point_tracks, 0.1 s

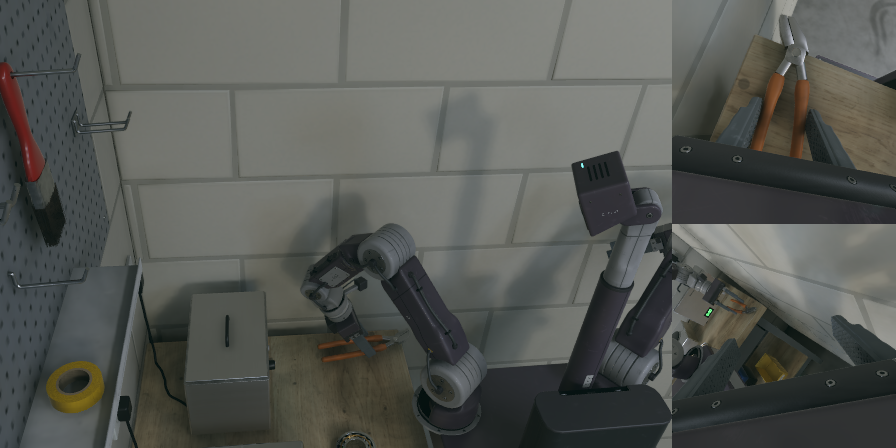R 673 64 1615, -85 27 45, 43 -14 89, 110. L 75 298 1679, 45 63 63, 25 59 -77, 54. Camera 1279, 4 -80 -60
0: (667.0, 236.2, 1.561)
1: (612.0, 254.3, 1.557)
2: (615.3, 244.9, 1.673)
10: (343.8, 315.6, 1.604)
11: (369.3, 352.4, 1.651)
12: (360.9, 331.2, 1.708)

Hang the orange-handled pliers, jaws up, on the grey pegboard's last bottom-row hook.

0: (670.8, 227.4, 1.545)
1: (615.3, 245.6, 1.541)
2: (618.3, 236.7, 1.657)
10: (344.2, 307.3, 1.587)
11: (369.4, 343.2, 1.638)
12: (362.0, 324.9, 1.687)
